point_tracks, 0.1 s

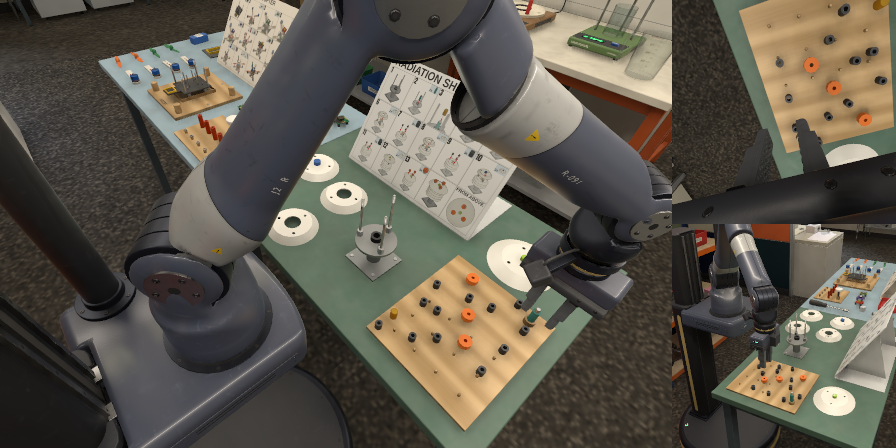R 308 131 549, -3 70 72, -64 -56 52, 28. Base. Camera 644, 2 -69 -72
0: (581.4, 260.6, 0.463)
1: (555.9, 321.7, 0.537)
2: (525.9, 299.5, 0.562)
base: (0.000, 0.000, 0.000)

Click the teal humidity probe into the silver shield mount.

0: (585.9, 248.3, 0.503)
1: (561.9, 306.4, 0.577)
2: (533.7, 286.4, 0.602)
